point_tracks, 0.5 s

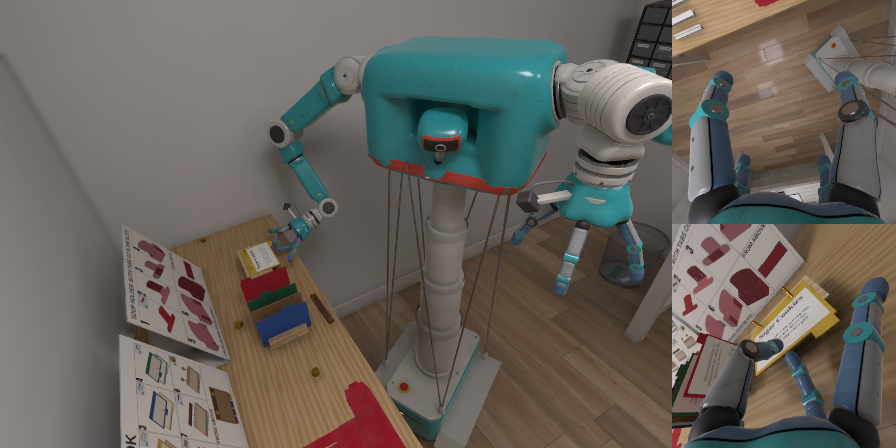R -199 73 1269, -79 61 -9, 41 64 65, 8, tips 0 -10 123, 92 0 112, 0 11 123, -96 0 109. L 329 43 524, 11 80 59, -80 -29 53, 126, tips 0 73 123, 73 0 123, 0 -73 123, -73 0 123. Base. Camera 851, -11 -80 -59
0: (304.4, 223.2, 1.280)
1: (273.9, 242.3, 1.260)
2: (278.1, 247.2, 1.278)
3: (0.000, -0.010, 0.123)
4: (0.092, 0.000, 0.112)
5: (0.000, 0.011, 0.123)
6: (-0.096, 0.000, 0.109)
10: (597.8, 179.1, 0.453)
11: (516.0, 237.7, 0.562)
12: (635.3, 272.3, 0.485)
13: (0.000, 0.073, 0.123)
14: (0.073, 0.000, 0.123)
15: (0.000, -0.073, 0.123)
16: (-0.073, 0.000, 0.123)
base: (0.000, 0.000, 0.000)

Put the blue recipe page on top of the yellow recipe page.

0: (300.7, 210.0, 1.209)
1: (268.8, 229.9, 1.207)
2: (275.0, 236.1, 1.224)
3: (0.000, -0.012, 0.123)
4: (0.096, 0.000, 0.108)
5: (0.000, 0.013, 0.123)
10: (597.8, 179.2, 0.453)
11: (516.0, 237.8, 0.562)
12: (635.2, 272.5, 0.485)
